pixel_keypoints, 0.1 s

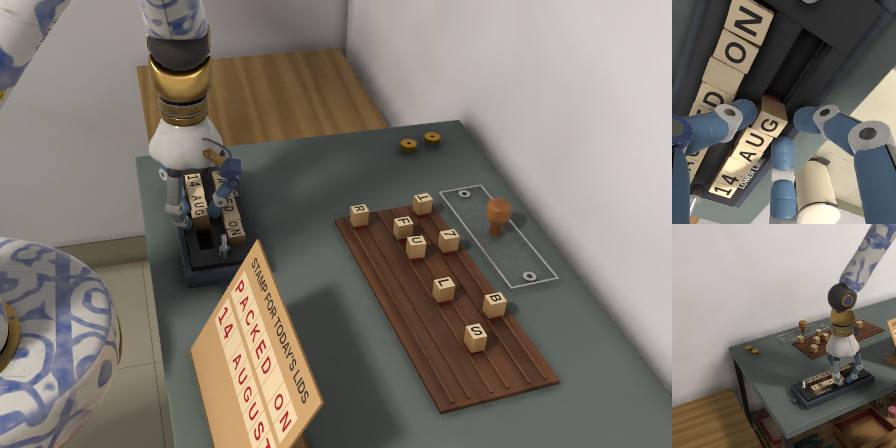R -197 -17 1094, -6 79 61, -96 12 -25, 26, tips 0 -31 146, 15 8 147, -14 7 148. Base. Camera 1499, 3 -80 -61

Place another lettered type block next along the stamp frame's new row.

R350358495370469495339475496t500500501i500500500m499501501 B500500500
